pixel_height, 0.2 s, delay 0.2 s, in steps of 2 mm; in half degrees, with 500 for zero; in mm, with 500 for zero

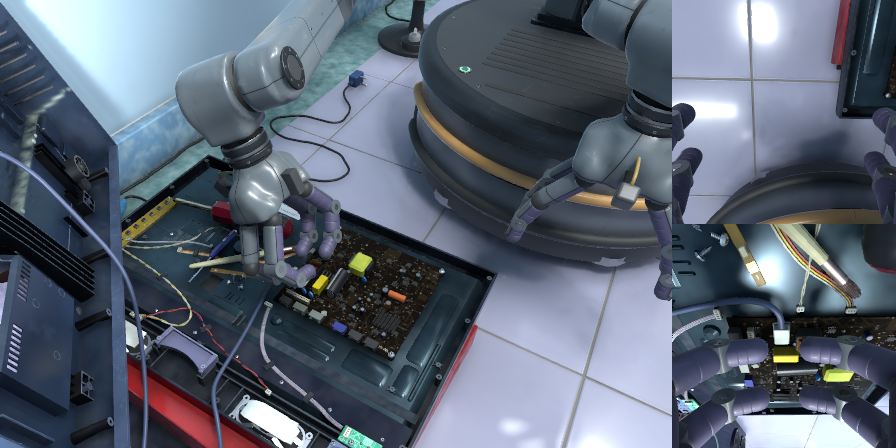R -27 558 500, 39 89 -23, 50 0 87, 23, tips 22 -21 156, 22 22 156, -22 22 156, -22 -22 156. L 319 462 455, 0 100 0, -86 0 51, 151, tips 22 88 176, 22 -88 176, -22 -88 176, -22 88 176. Camera 666, 1 69 73, 100 -2 0

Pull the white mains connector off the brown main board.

R308277044501500499496t500501500i500498500m500498500r500502500 L589246102
